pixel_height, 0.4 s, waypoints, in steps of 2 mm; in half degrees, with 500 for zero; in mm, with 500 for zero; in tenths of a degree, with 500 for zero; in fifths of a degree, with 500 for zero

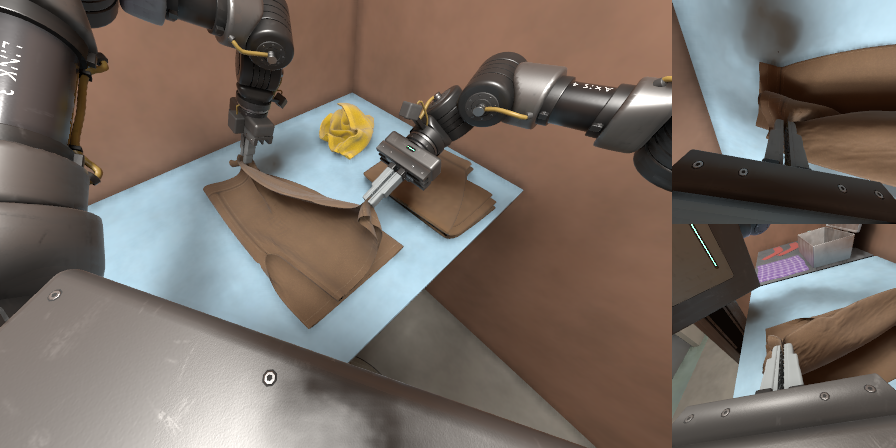R 67 340 303, -69 46 -57, -64 0 77, 3. L -222 392 487, -36 93 -10, 63 16 -76, 4. Base. Head 17 54. Camera 1348, 0 81 58, 100 0 0

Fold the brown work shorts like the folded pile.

R355189530505500494498 L231150493505501491498 B500500500 E500500
